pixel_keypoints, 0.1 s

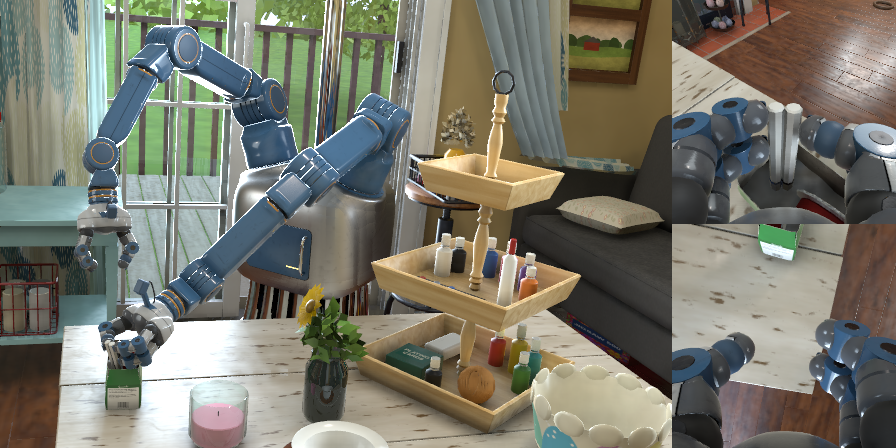R -473 74 1619, 9 99 -11, -91 4 -42, 42, tips 0 -33 116, 15 31 117, -15 31 117. L -397 224 1413, -60 51 -62, -79 -29 54, 20, tips 0 21 108, 15 -19 109, -16 -22 109. Camera 743, 8 -96 -27

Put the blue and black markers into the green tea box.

R268467500289551501254554499t500500500i500500500m500500500 L329626500277679497285687503t500496497i500503498m500503499
